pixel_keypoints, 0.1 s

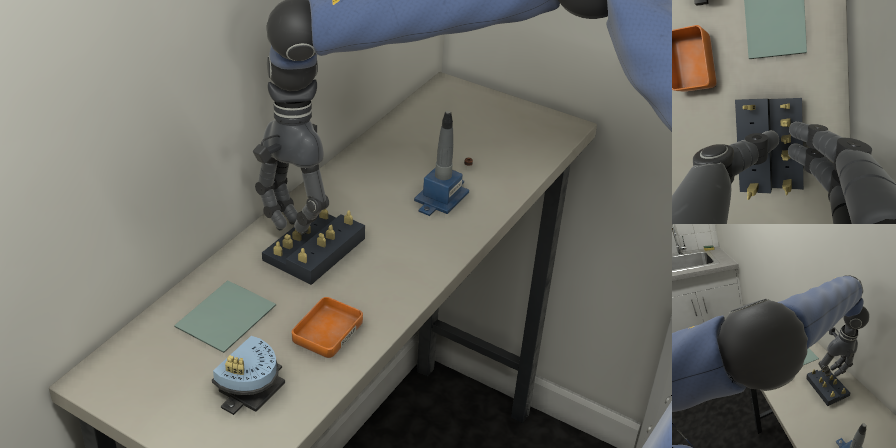R -70 -10 1732, -1 88 47, -74 -32 59, 11, tips 0 -18 177, 15 16 178, -15 17 178. Base. Camera 1126, 0 -79 -62

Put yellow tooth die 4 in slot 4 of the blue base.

R457399504463500505452493503t500500500i500500500m500499500 B500500500
